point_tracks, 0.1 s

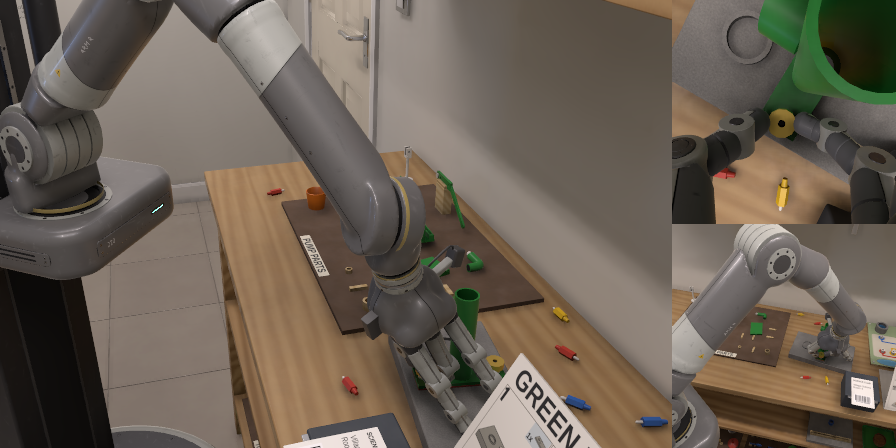R 122 192 967, 26 73 64, 58 41 -70, 19, tips 0 -25 175, 30 114 166, 0 18 177, -30 111 168. Camera 675, 0 -89 -46
0: (407.3, 306.2, 0.891)
1: (414.6, 355.6, 0.981)
2: (433.8, 371.3, 0.954)
3: (0.000, -0.025, 0.175)
4: (0.030, 0.114, 0.166)
5: (0.000, 0.018, 0.177)
6: (-0.030, 0.111, 0.168)

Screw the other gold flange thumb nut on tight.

0: (398.6, 299.8, 0.904)
1: (417.4, 352.9, 0.987)
2: (428.2, 372.9, 0.951)
3: (0.000, -0.026, 0.175)
4: (0.030, 0.121, 0.160)
5: (0.000, 0.020, 0.176)
6: (-0.030, 0.120, 0.161)
